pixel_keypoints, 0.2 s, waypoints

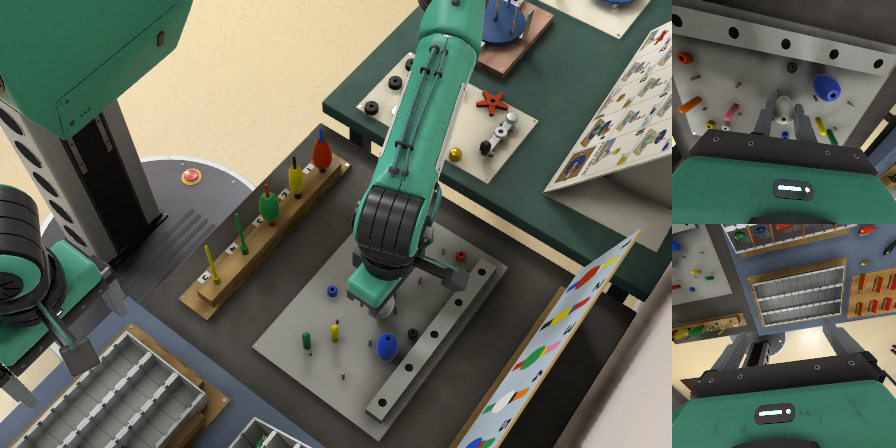R -262 124 791, 1 52 85, -61 68 -41, 110. L 67 107 1104, 2 52 85, -61 68 -41, 29. Base. Camera 1797, -2 -53 -85

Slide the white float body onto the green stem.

R196604500284614500187759500 L550552500539628502555599498 B500500500
